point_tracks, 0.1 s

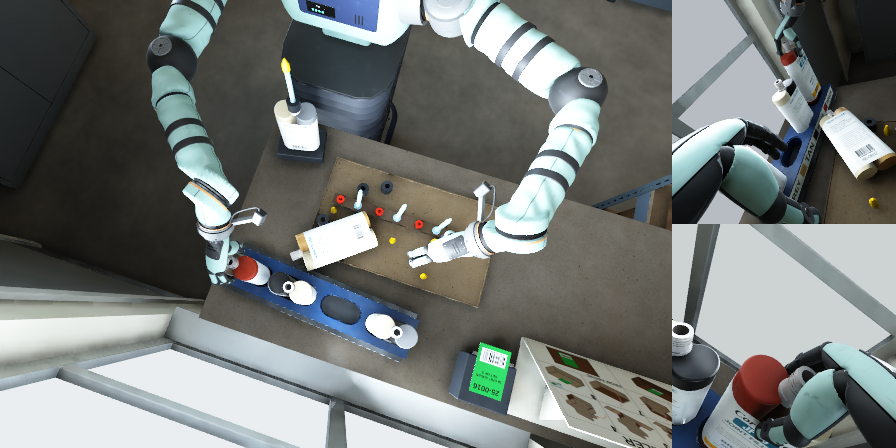R -209 86 821, 18 27 95, -40 90 -18, 44, tips 10 10 104, 17 66 106, 3 67 106. L 187 45 796, -10 3 99, 87 -48 10, 65, tips 12 -1 104, 18 -79 105, 4 -78 105. Base. Camera 1061, 0 -21 -98
0: (206.6, 253.0, 0.708)
1: (241.5, 250.3, 0.827)
2: (228.0, 278.5, 0.815)
3: (0.010, 0.010, 0.104)
4: (0.017, 0.066, 0.106)
5: (0.003, 0.067, 0.106)
10: (451.3, 247.2, 0.677)
11: (445.5, 235.0, 0.801)
12: (409.7, 255.5, 0.792)
13: (0.012, -0.001, 0.104)
14: (0.018, -0.079, 0.105)
15: (0.004, -0.078, 0.105)
base: (0.000, 0.000, 0.000)

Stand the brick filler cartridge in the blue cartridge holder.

0: (206.9, 252.8, 0.711)
1: (240.1, 253.3, 0.829)
2: (229.7, 275.1, 0.820)
3: (0.015, 0.053, 0.089)
4: (0.017, 0.038, 0.097)
5: (0.004, 0.049, 0.100)
10: (451.5, 246.8, 0.677)
11: (445.7, 234.7, 0.800)
12: (409.8, 255.2, 0.792)
13: (0.012, 0.000, 0.104)
15: (0.003, -0.078, 0.105)
